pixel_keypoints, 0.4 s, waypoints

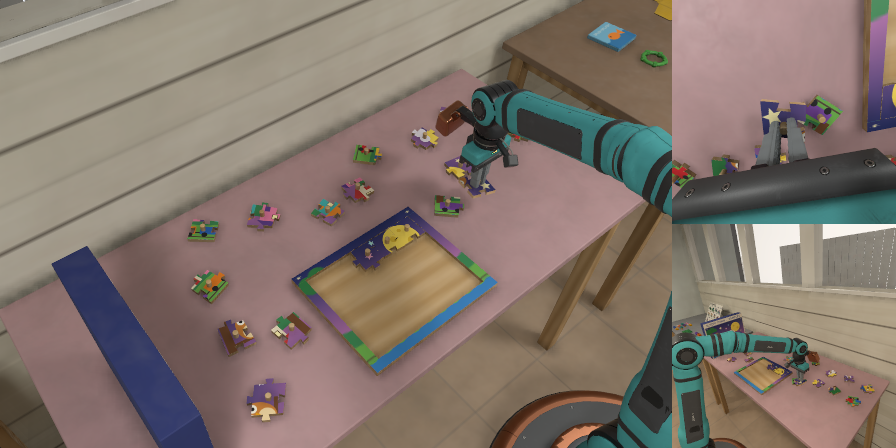R 333 -103 1444, 0 65 76, -79 46 -40, 11. Camera 1099, 0 -66 -76

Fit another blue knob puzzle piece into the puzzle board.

R610407467603459469601468469
